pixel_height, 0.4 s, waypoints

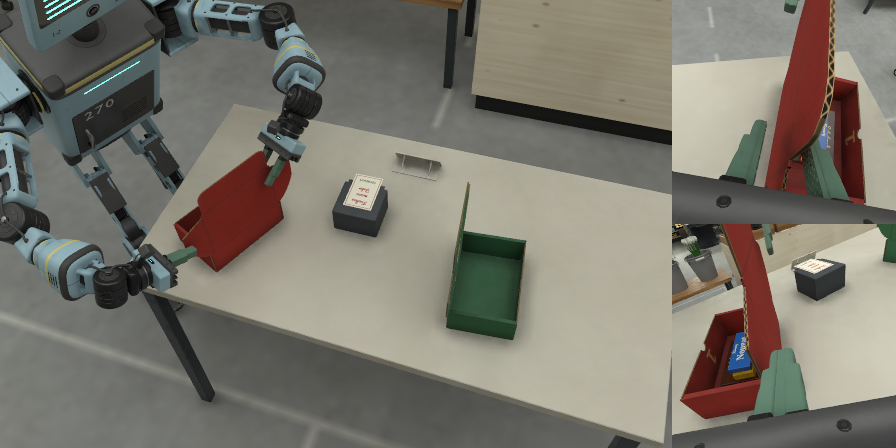R -438 1276 938, 67 34 66, 70 -1 -71, 0. L -272 1239 1133, -53 67 -52, -71 -1 71, 34. Base. Camera 1445, -6 78 62, 100 7 0

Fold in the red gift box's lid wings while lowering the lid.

L263176205500500500466 B500500500
